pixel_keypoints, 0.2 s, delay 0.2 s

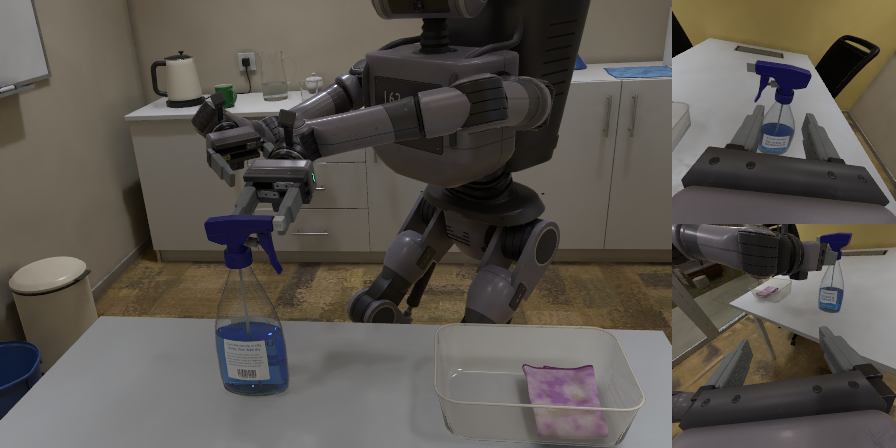R -148 -98 1142, 53 56 -63, -84 25 -48, 94. L -105 -3 853, -23 63 -74, -96 -4 27, 54. Camera 532, -7 -92 -38

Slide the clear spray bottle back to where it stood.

R392374500447410500392430500 L452413512390481519466486507
